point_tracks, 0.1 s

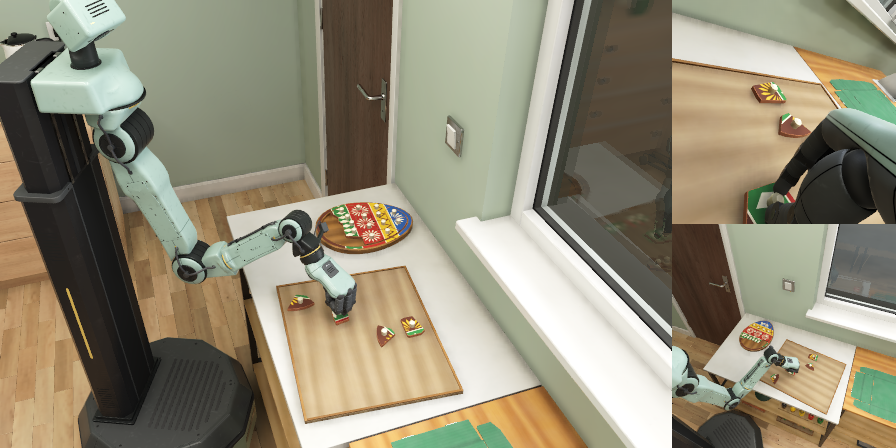R 9 225 1752, 2 80 60, 78 36 -50, 1, tips 19 41 149, 22 71 150, 8 52 85, -13 49 76. Base. Camera 2025, -2 -80 -60
0: (337.8, 273.2, 1.679)
1: (335.3, 305.3, 1.757)
2: (341.5, 308.7, 1.746)
3: (0.019, 0.041, 0.149)
4: (0.022, 0.071, 0.150)
5: (0.008, 0.052, 0.085)
6: (-0.013, 0.049, 0.076)
base: (0.000, 0.000, 0.000)

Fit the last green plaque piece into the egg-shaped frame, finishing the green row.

0: (337.9, 265.7, 1.667)
1: (335.6, 298.5, 1.744)
2: (341.6, 301.7, 1.734)
3: (0.021, 0.052, 0.146)
4: (0.023, 0.061, 0.147)
5: (0.008, 0.052, 0.081)
6: (-0.013, 0.049, 0.074)
